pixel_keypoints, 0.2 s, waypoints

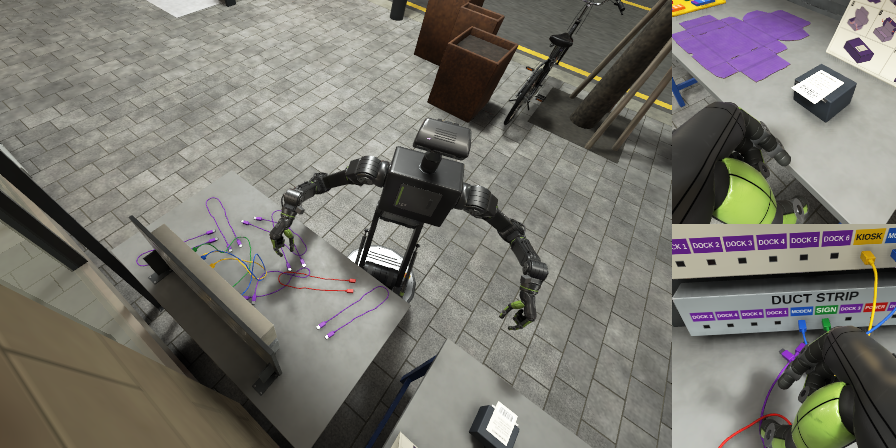R -205 112 1272, 25 90 37, -86 38 -35, 18, tips 15 24 124, 15 70 125, 6 43 74, -10 40 66, -22 39 59. L 652 372 1180, -60 63 48, -42 -77 48, 18, tips 15 -24 125, 15 -70 126, 6 -44 74, -10 -40 66, -21 -39 59. Base. Camera 1310, 8 -56 -82

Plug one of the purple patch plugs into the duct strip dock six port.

R440500500453537498446541502t500500500i500500500m500500500r500500500l500500500 L698620500667639497671649502t500500500i499500500m500500500r499500500l500500501 B510466445
